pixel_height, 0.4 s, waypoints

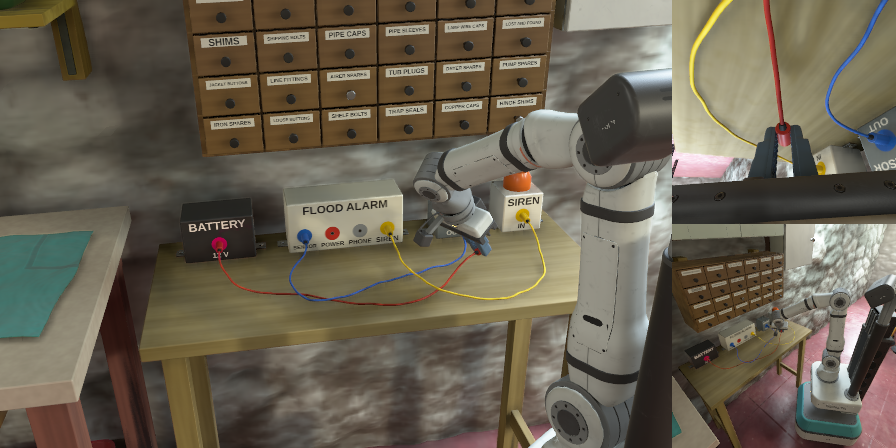R 261 630 1170, 45 82 36, -62 -1 79, 13. Base. Camera 694, -1 44 90, 100 3 0

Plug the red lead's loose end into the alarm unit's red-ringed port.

R407239076500443500488 B500500500
